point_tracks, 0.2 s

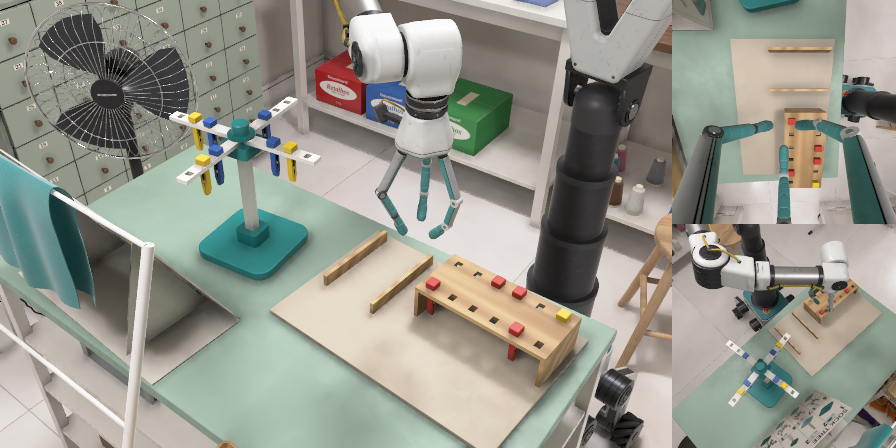R 131 1 1138, 2 79 61, 95 -20 23, 39, tips 0 -26 200, 22 13 200, -23 13 199. Base. Camera 907, -2 -79 -61
0: (422.3, 159.1, 1.064)
1: (400.8, 227.6, 1.131)
2: (435.6, 220.0, 1.144)
3: (0.000, -0.026, 0.200)
4: (0.022, 0.013, 0.200)
5: (-0.023, 0.013, 0.199)
base: (0.000, 0.000, 0.000)

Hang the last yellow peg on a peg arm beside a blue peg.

0: (479.5, 181.8, 1.056)
1: (456.7, 251.9, 1.118)
2: (486.9, 239.7, 1.140)
4: (0.023, 0.013, 0.200)
